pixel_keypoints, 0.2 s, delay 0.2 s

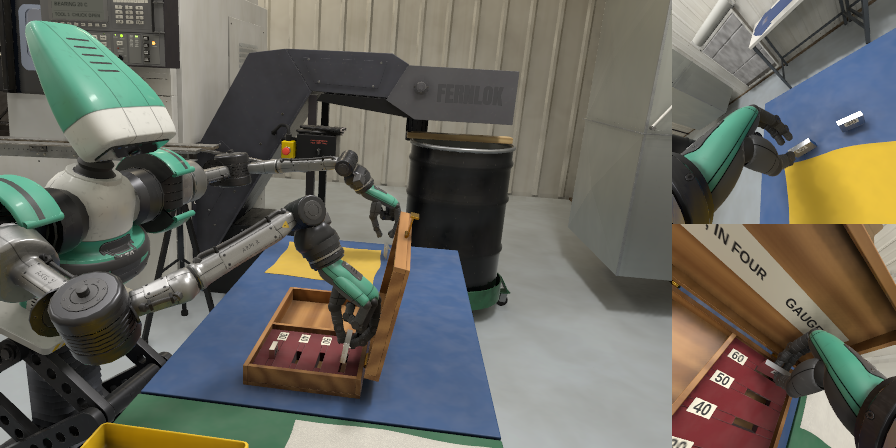R 22 188 902, -16 97 21, 98 18 -10, 4, tips 16 36 124, 24 55 125, 7 55 125, -10 43 56, -22 42 51. L 137 24 1508, 1 96 29, -99 4 -9, 17, tips 15 -31 124, 24 -63 126, 6 -63 125, -10 -40 66, -21 -39 59. Base. Camera 1344, 5 -96 -27

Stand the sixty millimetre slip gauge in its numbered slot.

R523572496505672496516676496t502514495i498492497m499495498r500500500l500500500 L549448500543512500552511500t500500500i500500500m500500500r500500499l500500499 B500500500
